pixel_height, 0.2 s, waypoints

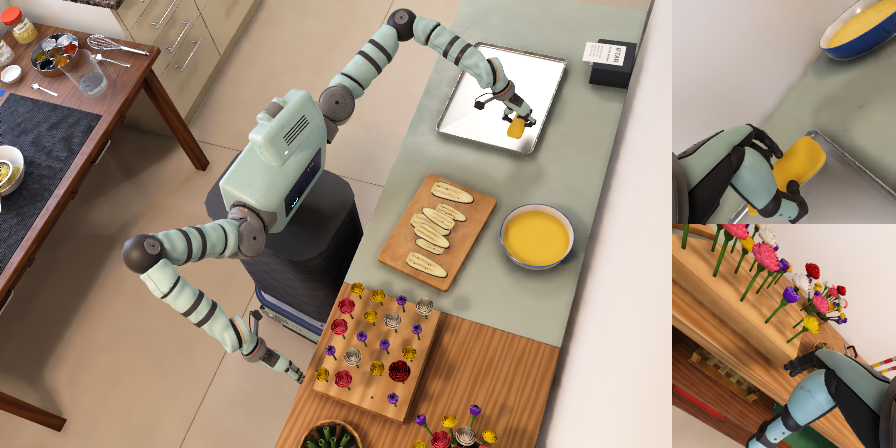R -425 1614 502, -4 100 3, 85 4 -52, 81, tips 13 -10 103, 18 89 104, 3 90 105. L 253 1605 1191, 0 100 0, -89 0 46, 22, tips 14 -16 90, 14 -62 92, 5 -37 54. Base. Camera 1672, -16 86 49, 98 18 0

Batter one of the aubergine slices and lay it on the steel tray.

R284368058500500500500 L521124039501496500485t500498499i500505499m500500500 B500500500
